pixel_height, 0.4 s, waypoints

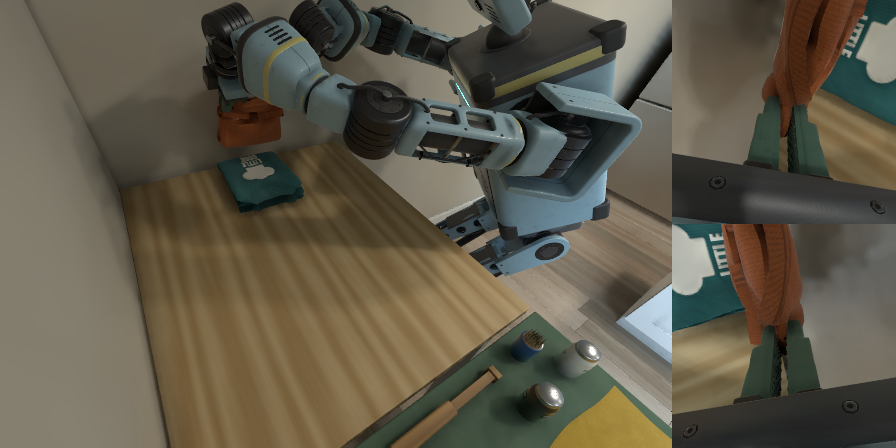R -124 311 798, -42 83 37, -46 -54 70, 7. L -239 311 729, -29 84 46, 47 55 -69, 8. Base. Camera 536, 5 68 73, 100 -8 0

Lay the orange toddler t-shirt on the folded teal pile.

R273114182497504499497 L220122182497504499497 B500500500
